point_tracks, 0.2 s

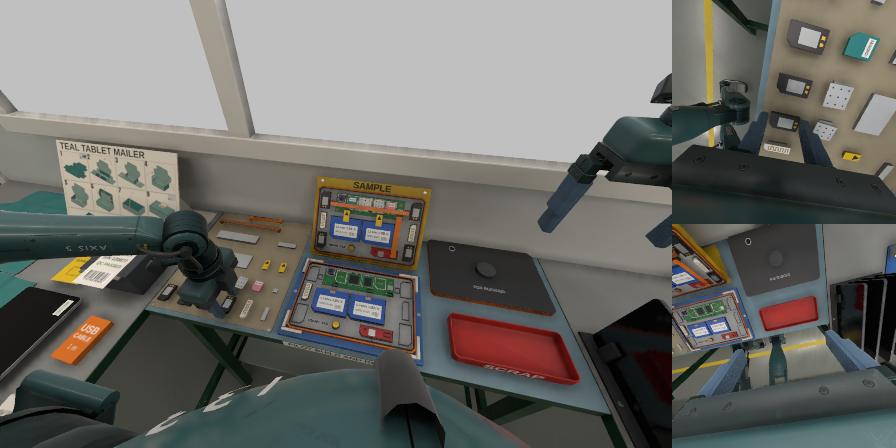R 324 5 299, 0 73 69, 98 14 -15, 110. L -239 168 536, -1 73 69, 20 -67 71, 44. Base. Head 12 43. Camera 1267, 0 -73 -69
0: (706.4, 128.4, 0.216)
1: (544.1, 219.2, 0.308)
2: (667.3, 234.9, 0.289)
10: (204.9, 267.3, 0.453)
11: (231.9, 288.1, 0.559)
12: (216.6, 314.6, 0.513)
base: (0.000, 0.000, 0.000)
head: (0.209, 0.758)

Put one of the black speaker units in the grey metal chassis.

10: (204.9, 267.3, 0.453)
11: (231.0, 289.7, 0.555)
12: (217.7, 312.6, 0.516)
